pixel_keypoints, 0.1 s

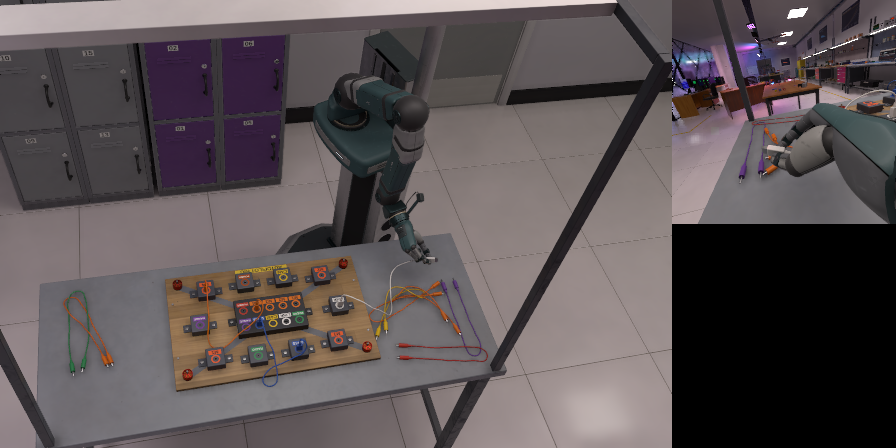R 285 108 2239, 68 66 30, -25 61 -75, 0, tips 15 38 123, 16 58 124, 7 45 62. Base. Camera 1846, 10 -63 -77

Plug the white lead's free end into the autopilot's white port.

R570507485592545489592552488t501509497i502490497m500500500 B500500500
